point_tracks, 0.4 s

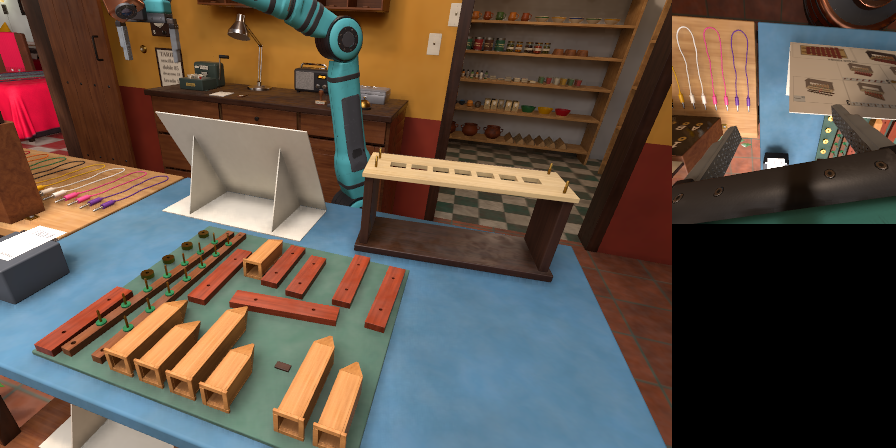R -456 -418 911, -4 88 47, 100 5 -1, 110. Base. Camera 1248, 4 -88 -47
0: (141.8, -1.4, 0.855)
1: (125.7, 53.8, 0.912)
2: (177.7, 56.3, 0.911)
base: (0.000, 0.000, 0.000)

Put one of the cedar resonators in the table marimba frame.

0: (141.9, -4.0, 0.828)
1: (125.6, 53.0, 0.886)
2: (178.8, 55.6, 0.883)
